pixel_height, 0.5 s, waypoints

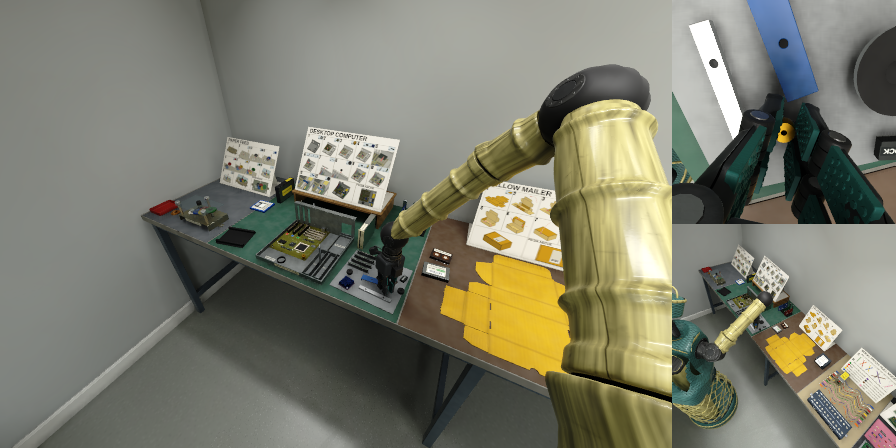R 179 696 601, 0 100 0, 89 0 45, 13. Base. Head -10 35. Camera 728, 0 57 82, 100 0 0

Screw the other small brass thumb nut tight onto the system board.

R386277076500495500490 B500500500 E501500
